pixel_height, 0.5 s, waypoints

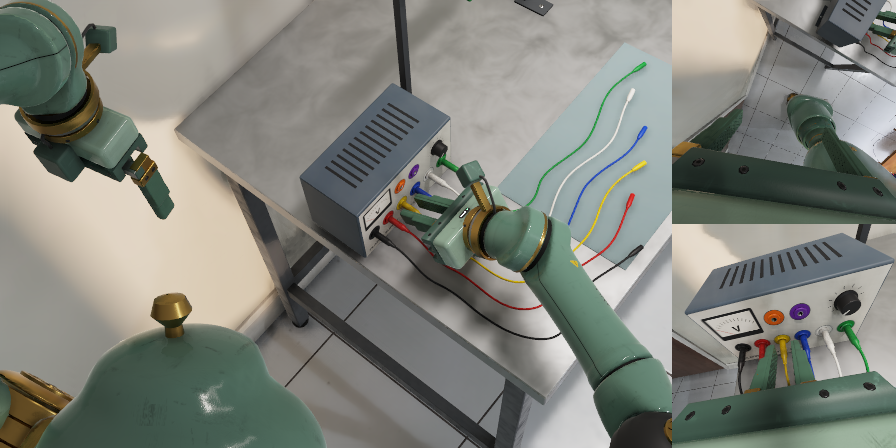R -11 980 579, -65 50 57, 66 0 75, 21. L -319 688 460, 0 100 0, 88 0 -48, 110. Base. Camera 1035, -11 86 50, 99 13 0

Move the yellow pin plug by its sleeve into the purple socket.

R414208052500500500500 L116184347 B500500500
